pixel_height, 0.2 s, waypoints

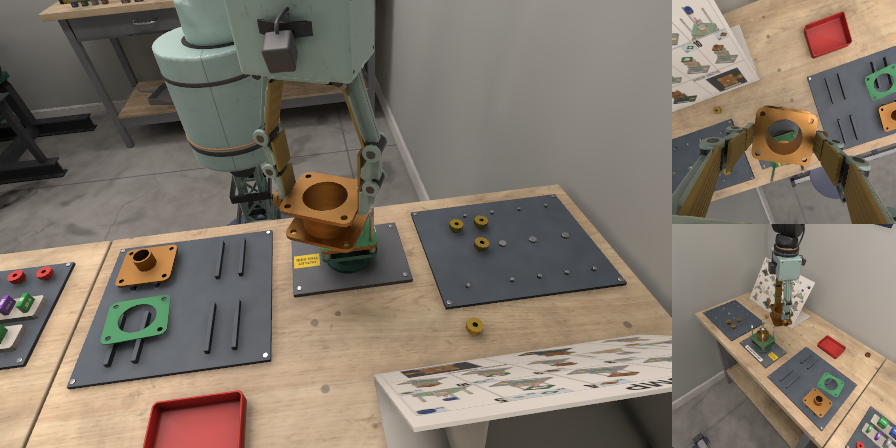R -37 317 384, 1 100 -2, -94 1 35, 101. Camera 563, -5 71 70, 100 7 0

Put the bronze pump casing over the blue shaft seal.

R331164252503482500490
